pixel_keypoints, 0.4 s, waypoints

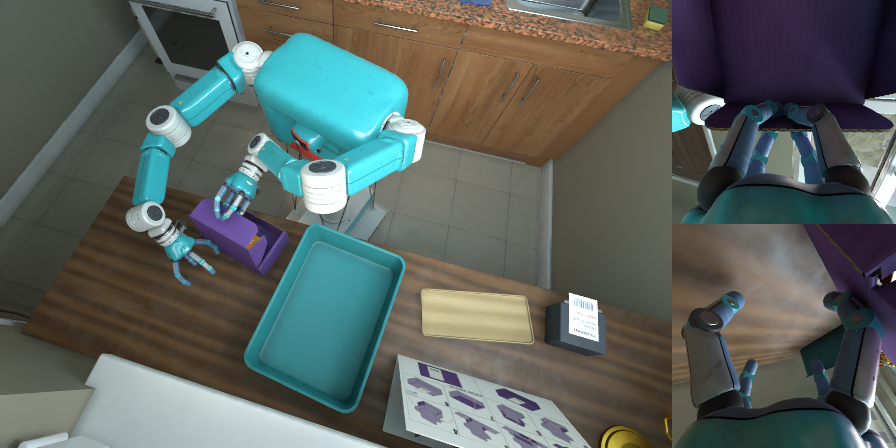R -398 127 968, 45 68 58, 72 11 -69, 106, tips 0 -60 123, 59 0 123, 0 60 123, -60 0 123. L -301 -20 863, -49 86 -14, 69 48 55, 3, tips 0 8 123, 8 0 123, 0 -8 123, -9 0 122. Base. Camera 991, 1 -41 -91

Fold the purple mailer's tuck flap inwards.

R337523500359556497375567503t500500500i504500499m500500500r500500500 L406425467388486489384483494t500486491i479500485m501520486r519500488 B500500500
